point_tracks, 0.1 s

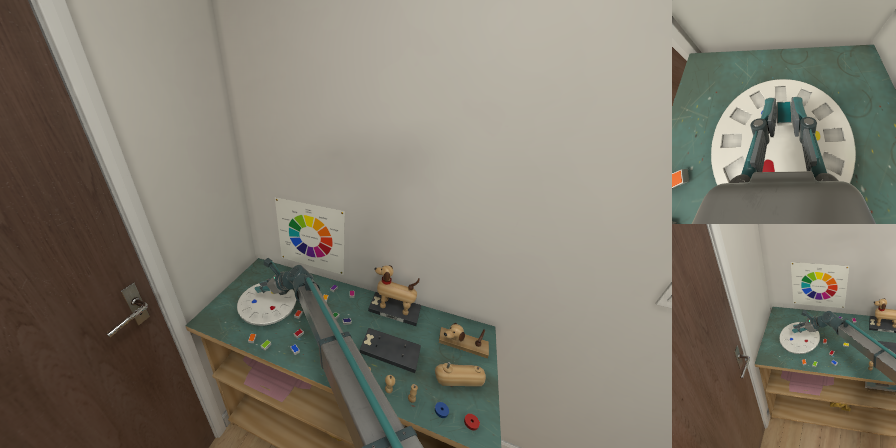R -300 252 1176, -76 27 59, 42 -48 77, 19. Base. Camera 894, 0 -86 -51
0: (279.8, 281.3, 1.105)
1: (257.3, 289.0, 1.161)
2: (263.3, 282.7, 1.191)
base: (0.000, 0.000, 0.000)

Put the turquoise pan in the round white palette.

0: (268.6, 279.9, 1.132)
1: (247.2, 288.2, 1.186)
2: (252.5, 282.6, 1.214)
